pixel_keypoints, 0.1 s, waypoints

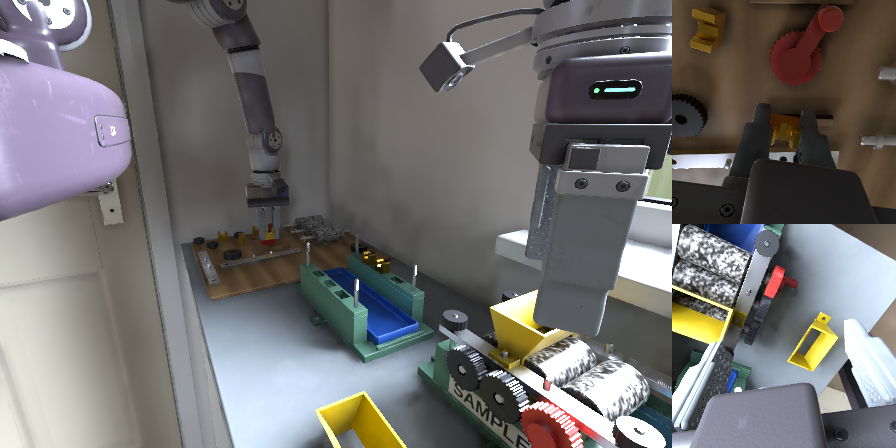R 146 31 222, 0 96 29, -44 26 -86, 94. L -164 23 821, -1 96 28, 95 -8 30, 23. Base. Camera 304, 0 -96 -28

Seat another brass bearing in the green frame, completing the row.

R759275498709529499732630497 L431442504438514499429515508 B500500500
